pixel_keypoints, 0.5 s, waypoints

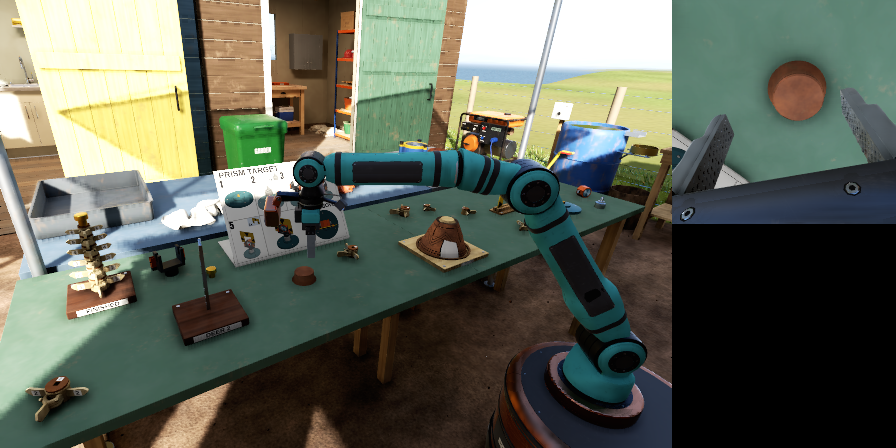R -69 61 1052, -2 91 41, 3 41 -91, 86. Base. Camera 599, 3 -91 -41

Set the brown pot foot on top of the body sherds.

R468497508469540508467569509 B500500500
